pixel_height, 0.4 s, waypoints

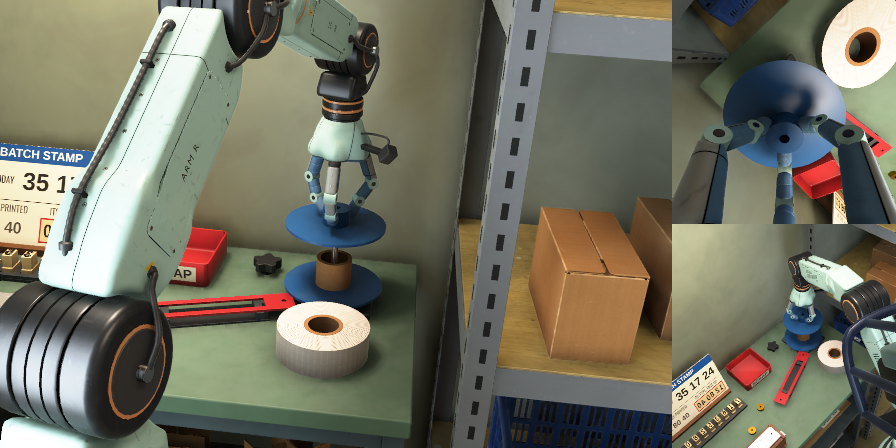R 29 506 1165, 0 100 0, -95 0 -32, 33, tips 0 -24 146, 22 13 146, -21 13 146. Base. Camera 659, 2 41 91, 100 -5 0

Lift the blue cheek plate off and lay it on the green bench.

R305212168499499500486t500531481i464477473m535478473 B500500500
